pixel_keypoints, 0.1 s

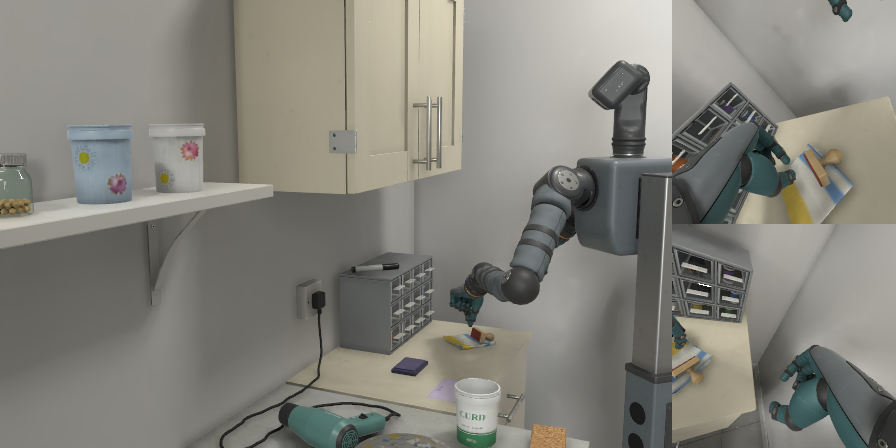R 574 147 1979, -14 99 7, -47 -13 88, 20, tips 15 23 124, 15 71 126, 6 43 75, -10 40 66, -21 39 60. L 370 265 1903, -2 92 39, 14 39 -91, 2, tips 15 -34 125, 16 -59 125, 6 -43 74, -10 -40 66, -21 -39 60. Camera 621, -1 -99 -15

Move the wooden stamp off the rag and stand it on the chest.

R702513500700576502692572498t500500500i500500499m500500500r500500500l500501499 L636583501633644498630636502t500504500i499496500m500500500r500500500l501500500
